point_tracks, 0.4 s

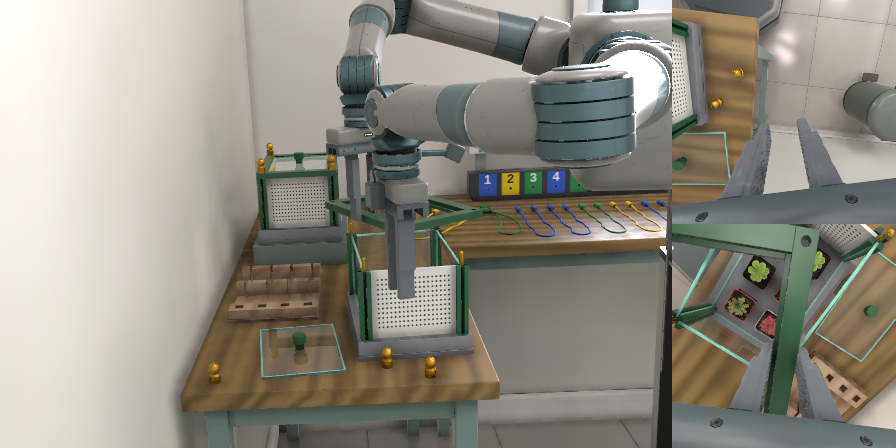R 55 -22 1548, 5 97 25, -87 17 -47, 28. L 96 91 1196, 5 97 26, 24 24 -94, 33. Base. Camera 586, -5 -97 -25
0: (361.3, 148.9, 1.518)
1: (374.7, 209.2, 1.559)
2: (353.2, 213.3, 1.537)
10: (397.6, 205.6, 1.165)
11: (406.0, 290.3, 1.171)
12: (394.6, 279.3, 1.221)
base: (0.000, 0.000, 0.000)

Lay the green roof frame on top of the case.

0: (355.0, 154.2, 1.470)
1: (363.2, 217.8, 1.502)
2: (352.6, 218.8, 1.499)
10: (397.6, 205.7, 1.165)
11: (406.0, 290.4, 1.171)
12: (394.6, 279.3, 1.221)
